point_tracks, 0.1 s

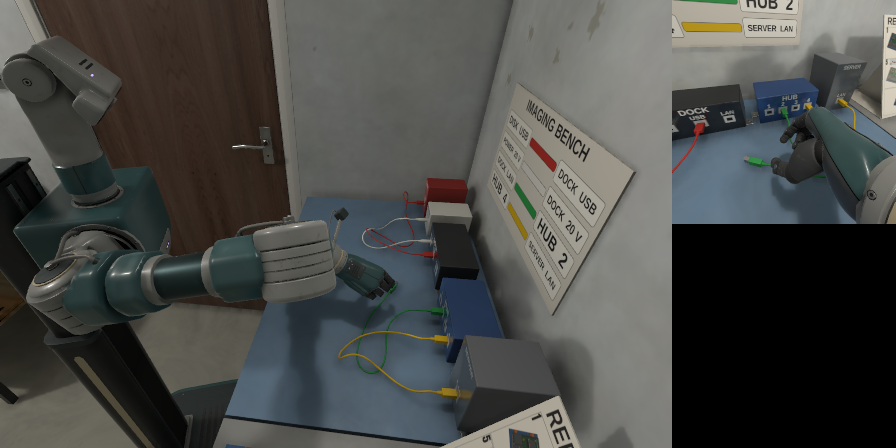R 118 146 837, 49 43 76, 74 27 -62, 15, tips 16 25 124, 16 67 125, 6 43 74, -10 40 65, -21 39 59. Base. Camera 1509, -1 -81 -59
0: (361.5, 265.3, 0.745)
1: (376.1, 278.3, 0.847)
2: (387.5, 283.5, 0.826)
3: (0.016, 0.025, 0.124)
4: (0.016, 0.067, 0.125)
5: (0.006, 0.043, 0.074)
6: (-0.010, 0.040, 0.065)
7: (-0.021, 0.039, 0.059)
base: (0.000, 0.000, 0.000)

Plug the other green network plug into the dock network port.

0: (362.7, 269.0, 0.753)
1: (376.5, 280.1, 0.857)
2: (386.7, 284.2, 0.840)
3: (0.016, 0.030, 0.123)
4: (0.016, 0.061, 0.124)
5: (0.005, 0.043, 0.074)
6: (-0.011, 0.040, 0.065)
